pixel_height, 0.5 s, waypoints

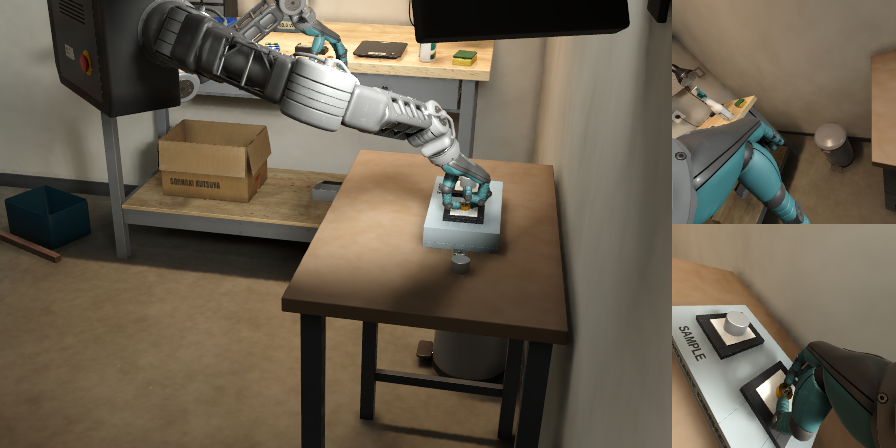R 273 684 1532, -1 100 -1, 98 1 20, 8, tips 17 30 106, 18 63 108, 6 44 67, -10 41 59. L -19 553 2159, 0 100 0, -82 0 -57, 96, tips 15 12 123, 21 -106 124, 4 -106 125, -13 -107 122. Base. Camera 740, 0 42 91, 100 -1 0

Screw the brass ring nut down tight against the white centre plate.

R463210055500613499492t501505498i501494497m500501496r500501497 L325068187 B500500500
